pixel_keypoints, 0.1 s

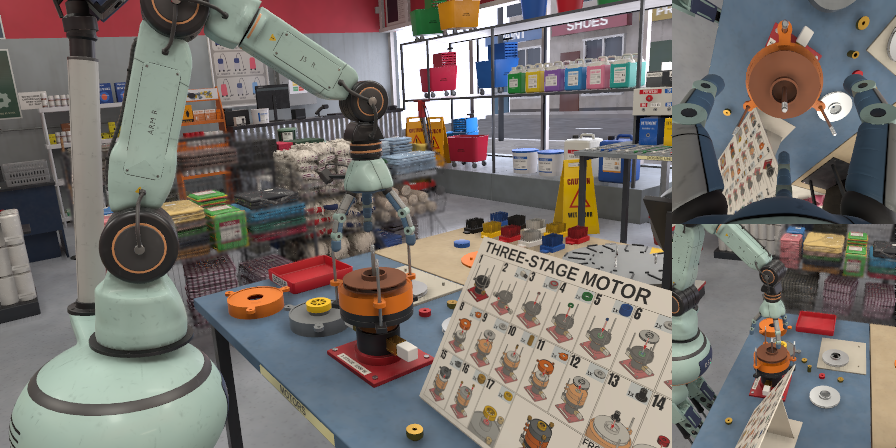R 68 23 1020, 8 97 24, 85 -19 49, 141, tips 0 -78 147, 68 39 147, -68 39 146. Base. Camera 1327, -8 -97 -24

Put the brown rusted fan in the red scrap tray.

R531443506502547507567521504t500500500i500499500m500499500 B500500500
